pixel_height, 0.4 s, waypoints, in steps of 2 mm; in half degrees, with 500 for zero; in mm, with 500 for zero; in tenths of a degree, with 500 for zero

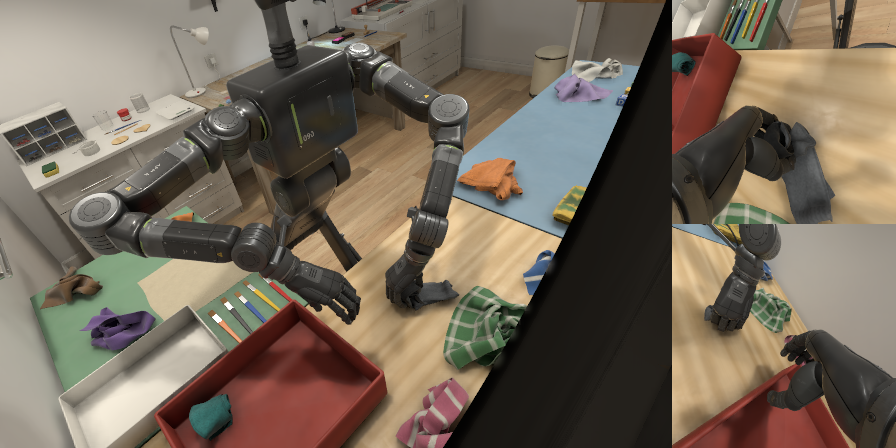R -115 651 508, 7 100 -1, 98 -7 -21, 60, tips 15 10 125, 21 85 126, 4 84 125, -13 85 122, -28 87 110. L 57 796 644, 28 96 3, 96 -28 8, 27, tips 16 -29 123, 21 -69 125, 4 -72 125, -13 -69 122, -28 -71 109. Base. Camera 1619, -11 64 76, 99 17 0

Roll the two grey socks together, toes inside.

R334306484t500501500i500500500m500500500r500498500l500500500 L409291411500500502492t500497501i500504499m500504499r500504500l500504500 B500500500
